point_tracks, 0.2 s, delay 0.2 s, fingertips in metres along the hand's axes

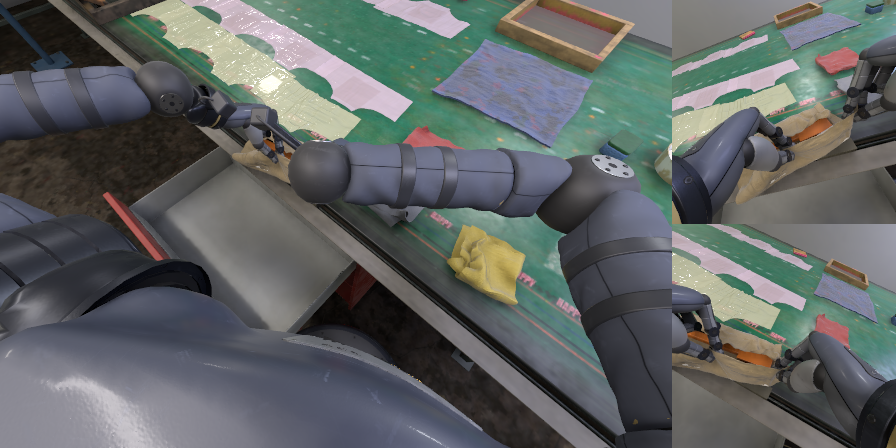R -22 -93 533, -28 26 93, 59 -71 38, 0, tips 15 46 123, 27 50 126, 3 43 124, -10 43 56, -22 42 51. L -124 -148 577, 28 61 74, -57 73 -39, 0, tips 15 -38 126, 25 -47 125, 8 -50 127, -10 -43 56, -22 -42 51. Base. Head 22 62. Camera 1347, 0 -47 -88
0: (342.5, 142.6, 0.422)
1: (320.8, 178.6, 0.529)
2: (327.0, 172.0, 0.537)
3 thumb: (0.015, 0.046, 0.123)
4 index: (0.027, 0.050, 0.126)
5 middle: (0.003, 0.043, 0.124)
6 ring: (-0.010, 0.043, 0.056)
7 little: (-0.022, 0.042, 0.051)
10: (246.5, 98.8, 0.488)
11: (272.9, 155.8, 0.573)
12: (279.1, 149.8, 0.580)
13 thumb: (0.015, -0.038, 0.126)
14 index: (0.025, -0.047, 0.125)
15 middle: (0.008, -0.050, 0.127)
16 ring: (-0.010, -0.043, 0.056)
17 little: (-0.022, -0.042, 0.051)
base: (0.000, 0.000, 0.000)
head: (0.386, 1.083)

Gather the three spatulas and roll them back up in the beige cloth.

0: (344.3, 139.2, 0.420)
1: (322.1, 176.1, 0.527)
2: (328.4, 169.4, 0.535)
3 thumb: (0.017, 0.063, 0.115)
4 index: (0.021, 0.038, 0.121)
5 middle: (0.005, 0.038, 0.120)
7 little: (-0.021, 0.041, 0.051)
10: (246.9, 92.9, 0.482)
11: (273.4, 151.5, 0.567)
12: (279.7, 145.4, 0.574)
13 thumb: (0.018, -0.062, 0.116)
14 index: (0.020, -0.038, 0.121)
15 middle: (0.005, -0.037, 0.120)
16 ring: (-0.010, -0.042, 0.056)
17 little: (-0.021, -0.042, 0.051)
